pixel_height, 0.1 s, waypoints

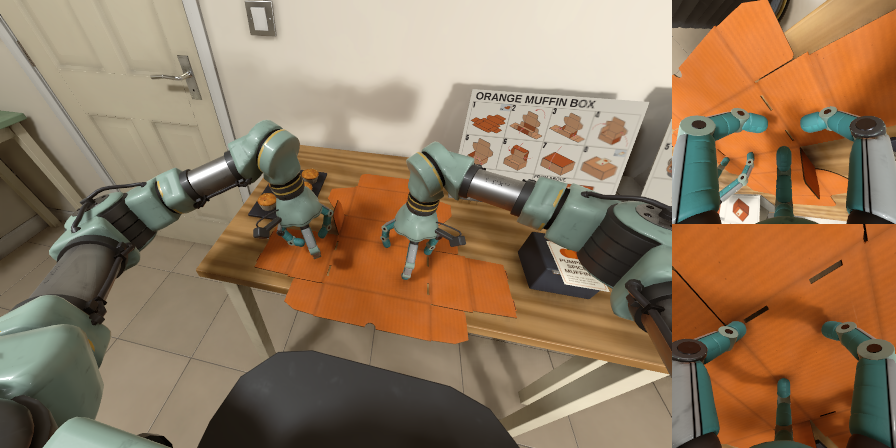R 168 505 416, -1 100 -1, -96 -1 -29, 95, tips 0 -56 147, 48 28 147, -48 27 146. L -49 460 409, 25 97 -5, -94 25 22, 40, tips 0 28 133, 24 -14 132, -24 -14 132. Base. Head 14 44. Camera 522, 0 69 72, 100 0 0

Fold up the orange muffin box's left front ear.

R405258002500501499503t500498500i495502502m497502501 L302264049498500497501t500500499i500500500m500500500 B500500500 E501500
